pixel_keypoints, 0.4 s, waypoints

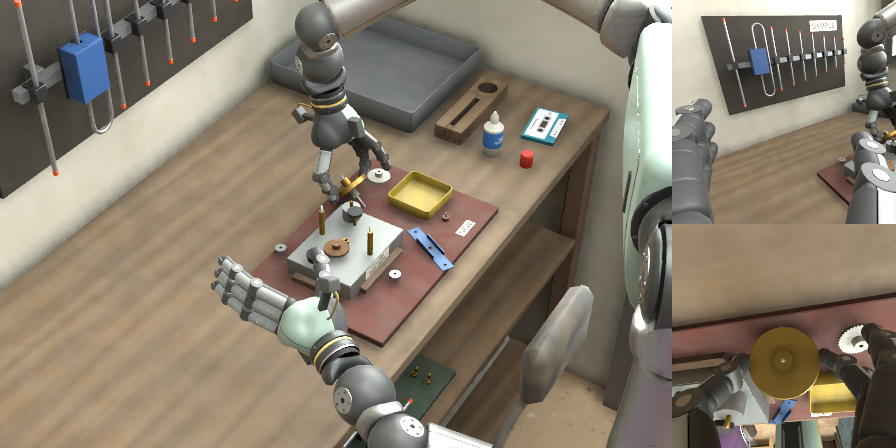R 21 -71 1919, 20 84 51, 63 -51 59, 61, tips 0 -41 145, 23 78 145, 0 39 146, -23 79 145. L -85 58 1502, -51 -66 55, 81 -17 55, 126, tips 0 76 145, 23 -74 147, 0 -74 147, -23 -74 147. Base. Camera 1249, -1 -76 -65

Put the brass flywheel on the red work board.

R498346500495458499527418502t500491500i500508497m500508500r500507497 L481658500 B500500500
